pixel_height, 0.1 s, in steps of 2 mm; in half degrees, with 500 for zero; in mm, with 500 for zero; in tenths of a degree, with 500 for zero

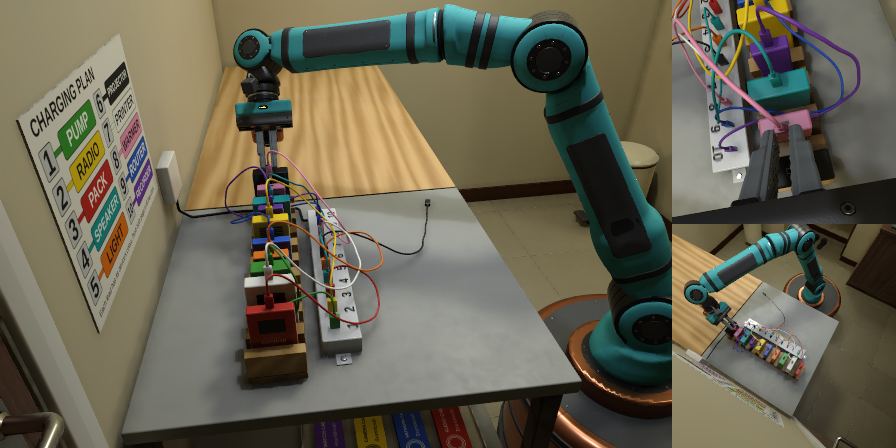R -154 443 953, 6 81 -58, -99 0 -10, 11. Base. Camera 1399, -2 53 85, 100 4 0

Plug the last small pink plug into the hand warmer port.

R268163478500500500495 B500500500
